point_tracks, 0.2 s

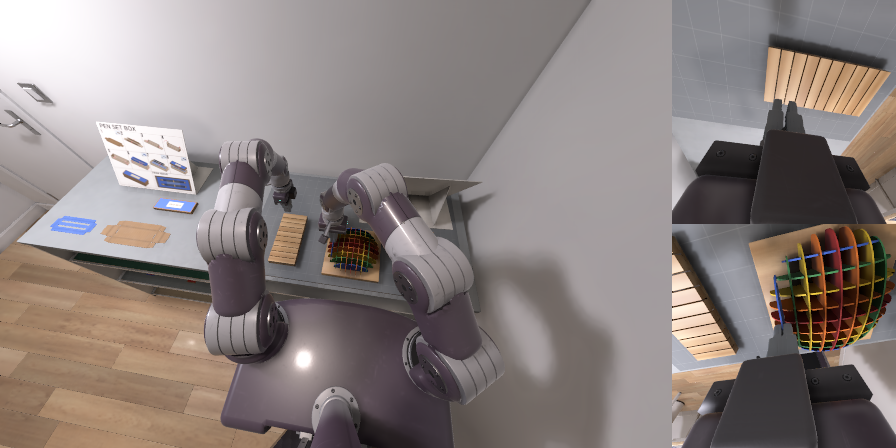R -9 51 853, 0 55 84, 99 13 -9, 1. L -196 -68 916, -1 54 84, -15 83 -53, 8. Base. Camera 866, 0 -55 -84
0: (332.2, 218.7, 0.753)
1: (329.9, 236.1, 0.854)
2: (335.4, 236.9, 0.852)
10: (281.4, 186.5, 0.815)
11: (286.1, 209.1, 0.908)
12: (287.9, 203.7, 0.923)
base: (0.000, 0.000, 0.000)

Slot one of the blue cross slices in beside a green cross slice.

0: (332.4, 220.8, 0.763)
1: (330.2, 237.8, 0.865)
2: (335.3, 238.5, 0.863)
10: (281.5, 186.5, 0.815)
11: (286.1, 209.2, 0.908)
12: (288.0, 203.6, 0.924)
